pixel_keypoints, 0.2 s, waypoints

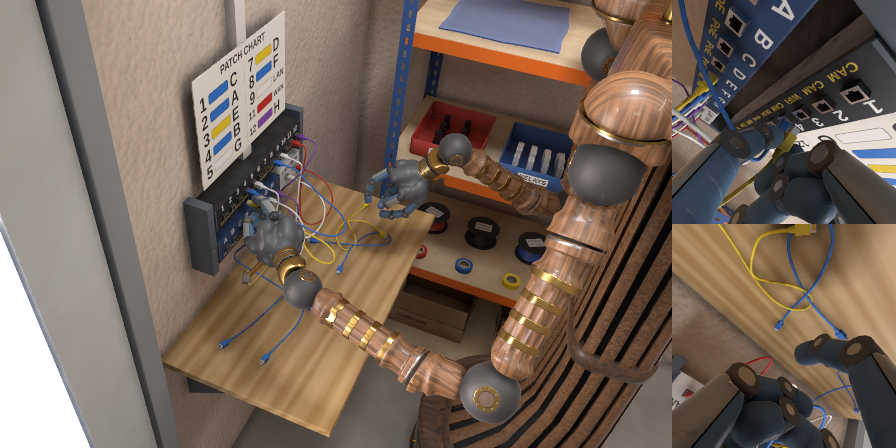R 114 -51 1699, -64 47 60, -29 58 -76, 0, tips 0 20 149, 27 0 179, 0 -25 105, -27 0 179. L -185 -41 1454, -41 -62 66, -91 22 -36, 0, tips 0 -21 148, 14 0 182, 0 24 105, -12 1 181. Base. Camera 1254, 5 -75 -66

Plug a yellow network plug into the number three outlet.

R571438500t500505494i500500500m500499506r500500500 L436521502414473501422470501t500495494i487499493m500501506r513500493 B500500500
